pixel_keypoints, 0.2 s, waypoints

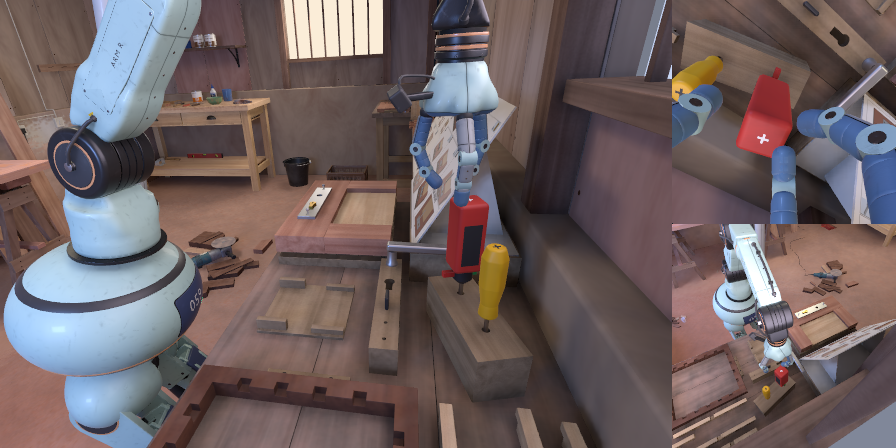R 157 -60 500, 6 90 42, 5 -42 90, 46, tips 0 -55 148, 17 10 147, -16 9 147. Base. Camera 417, -6 -91 -42

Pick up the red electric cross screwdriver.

R621293496621446491609421500t500497499i501500500m500500500
